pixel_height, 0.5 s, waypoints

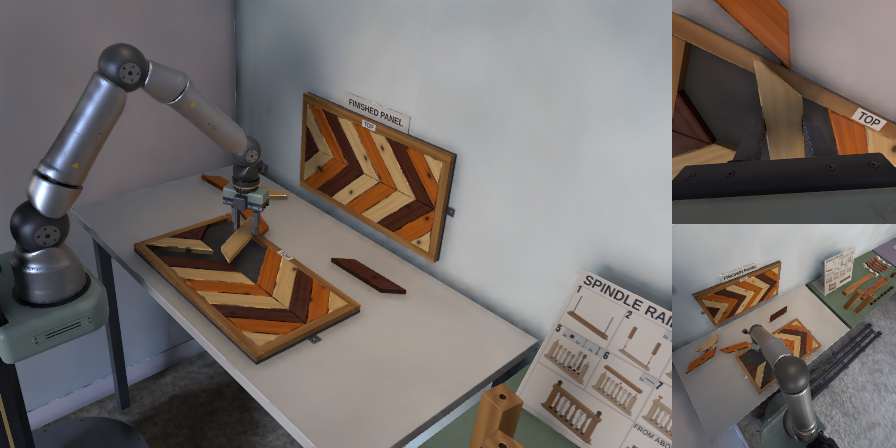R -186 833 1442, 0 100 0, 95 0 -30, 43. Base. Camera 888, 3 49 87, 100 -6 0

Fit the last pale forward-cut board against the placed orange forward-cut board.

R251238041500467499490 B500499500
